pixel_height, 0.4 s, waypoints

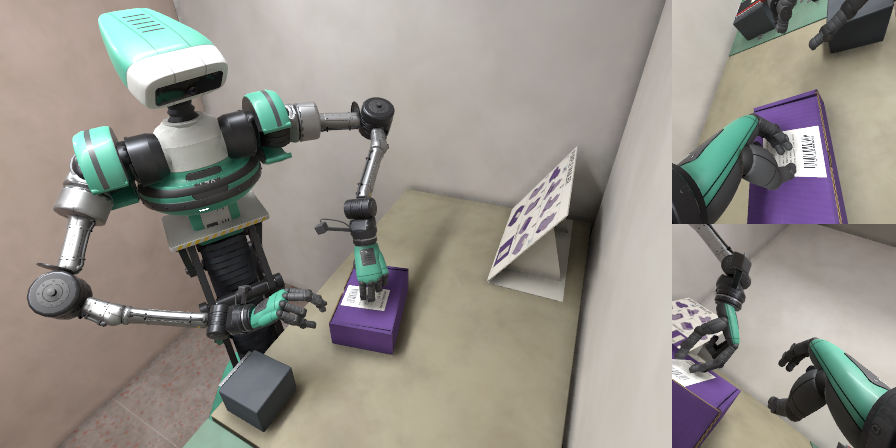R -110 637 609, 89 45 -9, 45 -89 -2, 49, tips 15 15 124, 23 78 126, 6 79 125, -10 40 66, -21 39 59. L 5 701 743, -2 97 23, -13 -23 96, 19, tips 15 -29 124, 23 -63 125, 6 -64 125, -10 -40 66, -22 -39 59. Base. Camera 792, -6 55 83, 99 10 0

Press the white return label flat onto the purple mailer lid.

R311318162500497500501t500499500i500500500m500500500r500500500l500500500 L357284106501500500501t500500501i500498501m501499500r500500500l500500500 B500500500
